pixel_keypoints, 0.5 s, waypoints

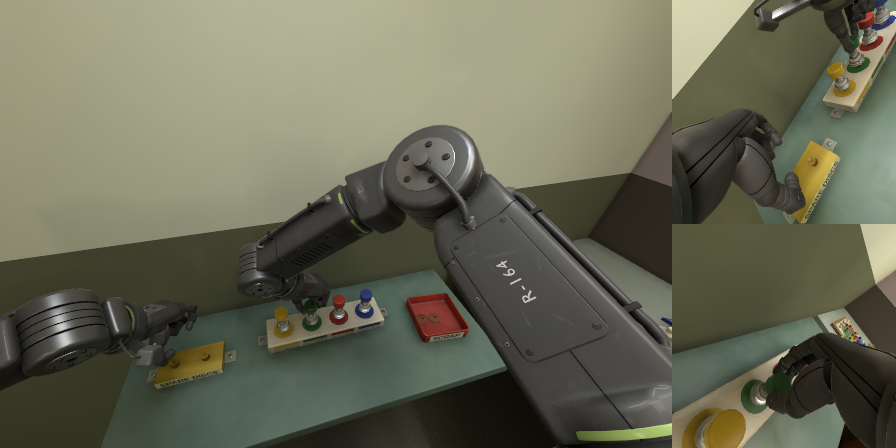R -56 178 581, -1 83 57, 78 -35 52, 21, tips 13 22 105, 20 55 106, 4 55 105, -9 36 47, -18 35 42. L -273 209 469, 0 83 56, -14 56 -82, 24, tips 13 -14 91, 14 -65 92, 5 -37 62, -8 -34 55, -18 -32 50. Base. Camera 1323, 0 -83 -56

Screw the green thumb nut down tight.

R470559499467632486479609511t500495500i500506500m500505500r500500500l501499501 L320606501337694496354656505t500500500i500500500m500500500r500500500l500500499 B500500500
